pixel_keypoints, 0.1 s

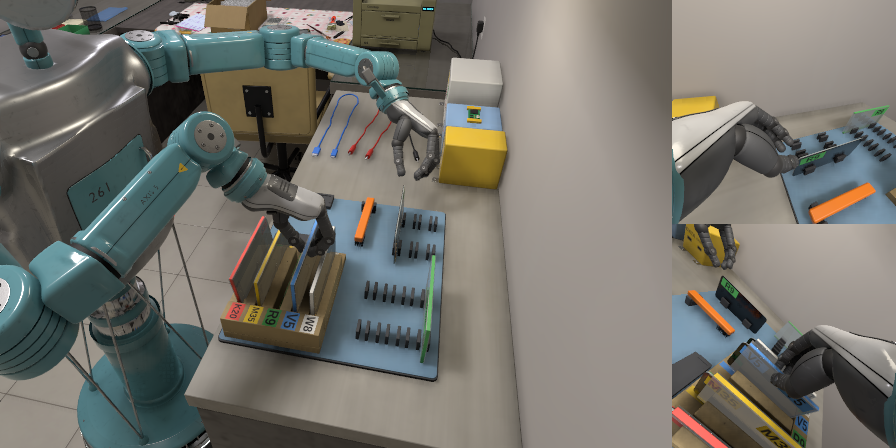R -45 34 700, 11 75 65, 99 -1 -16, 1, tips 17 39 122, 22 56 123, 5 55 121. L 142 -101 873, -20 98 -6, -97 -19 16, 16, tips 14 -32 124, 21 -62 125, 4 -62 125. Base. Camera 586, 0 -76 -65

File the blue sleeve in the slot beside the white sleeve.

R457441505464535504475535505t501517493i499491496m500493496 L584329500564417499581422500t500500500i500500500m500500500 B500500500
